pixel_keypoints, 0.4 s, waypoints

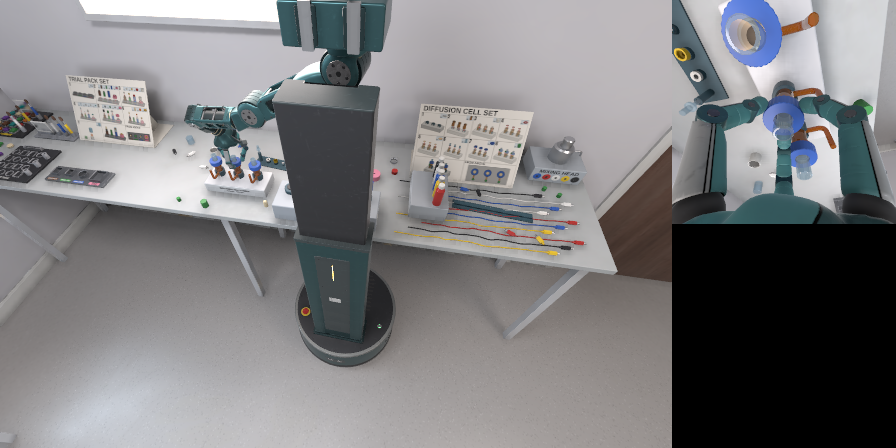R -413 -256 1311, 4 62 78, -86 41 -29, 43, tips 0 -30 152, 25 14 152, -27 15 152. Base. Camera 986, -3 -62 -79

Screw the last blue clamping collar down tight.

R390369500405402499392408501t500500500i500500500m500500500 B500500500
